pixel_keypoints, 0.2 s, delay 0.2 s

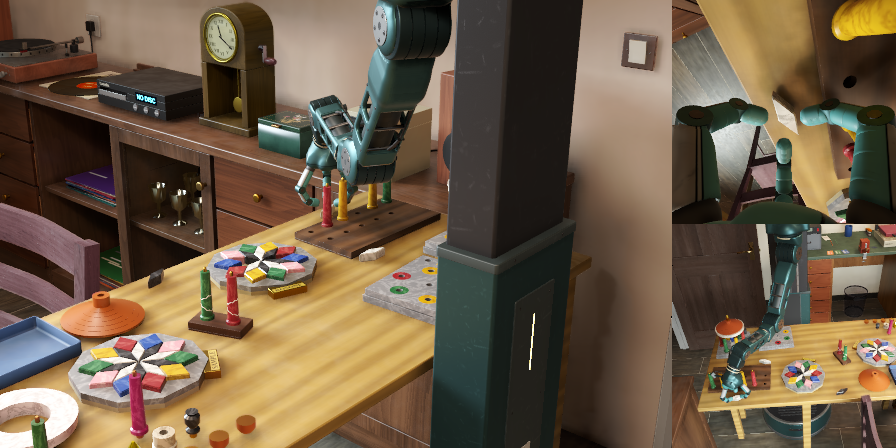R -21 -44 2156, 0 93 37, 0 37 -93, 38, tips 0 -27 137, 24 14 136, -23 14 136. Base. Camera 1615, 0 -93 -37

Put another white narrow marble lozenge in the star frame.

R490403503490473501490484504t500500500i498499500m502499500 B500500500
